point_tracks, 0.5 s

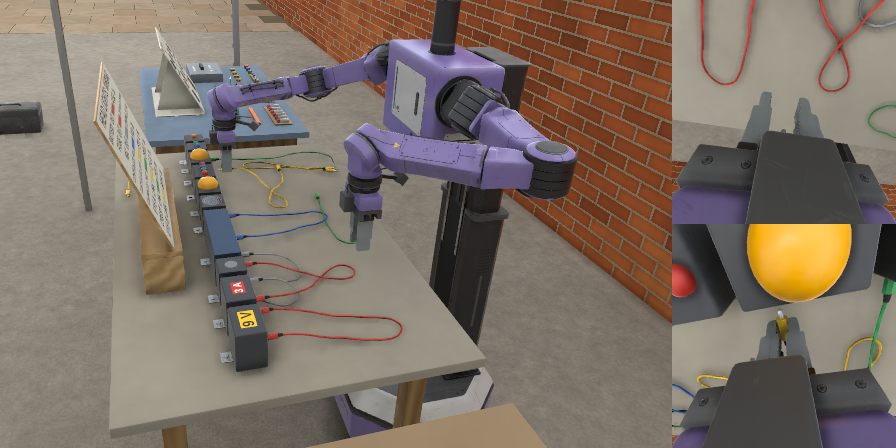R -332 -174 1795, -4 88 47, -29 -46 84, 11. L 51 35 1253, -5 88 47, -30 -47 83, 30. Base. Camera 1569, 5 -88 -47
0: (223.8, 127.9, 1.739)
1: (226.3, 167.7, 1.782)
2: (224.9, 163.9, 1.808)
10: (362.9, 187.9, 1.196)
11: (355.0, 233.6, 1.273)
12: (362.9, 245.1, 1.232)
base: (0.000, 0.000, 0.000)

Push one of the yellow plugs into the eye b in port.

0: (220.8, 132.0, 1.742)
1: (222.6, 170.9, 1.789)
2: (221.7, 168.4, 1.806)
10: (363.1, 188.0, 1.196)
11: (355.2, 233.7, 1.273)
12: (363.1, 245.2, 1.232)
